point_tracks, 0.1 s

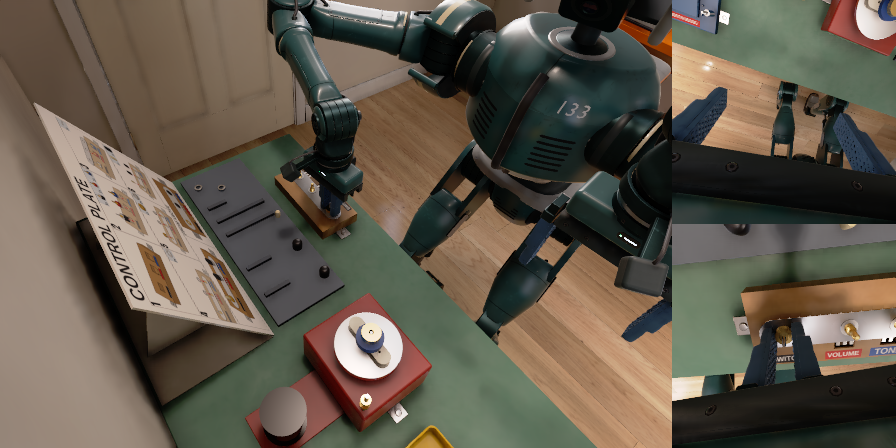R -11 -36 845, -5 62 78, -69 -59 43, 17. L 258 68 452, -5 63 78, -67 -60 44, 110. Base. Camera 678, 5 -63 -78
0: (332.0, 160.2, 0.752)
1: (335.8, 210.3, 0.838)
2: (323.2, 199.8, 0.853)
10: (649.4, 214.6, 0.359)
11: (525.8, 249.0, 0.481)
12: (639.7, 331.1, 0.423)
base: (0.000, 0.000, 0.000)

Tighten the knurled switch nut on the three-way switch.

0: (332.0, 160.2, 0.752)
1: (332.8, 208.0, 0.841)
2: (326.1, 202.1, 0.850)
10: (649.6, 214.5, 0.359)
11: (525.9, 248.9, 0.481)
12: (639.8, 331.0, 0.423)
